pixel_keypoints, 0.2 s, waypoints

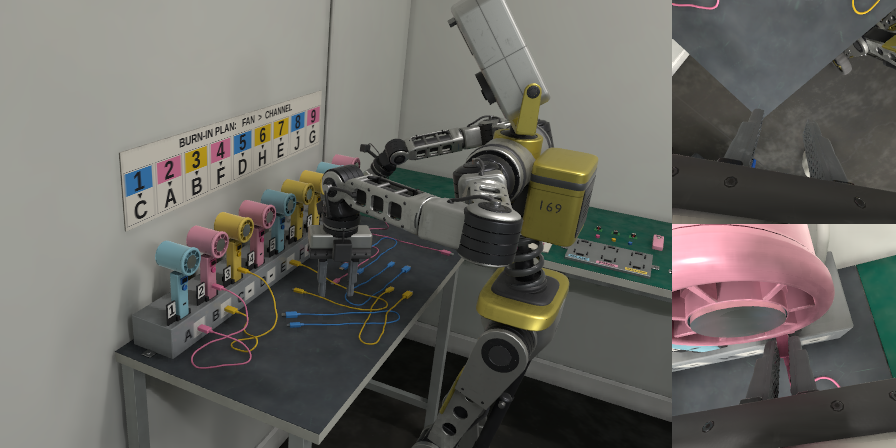R 59 -86 1994, -58 61 55, 45 -32 83, 11. L 0 121 1199, -6 92 39, 99 0 15, 42. Base. Camera 808, 6 -92 -39

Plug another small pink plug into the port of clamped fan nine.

R538419503513458505516455500 L502508501514594501482595501 B500500500
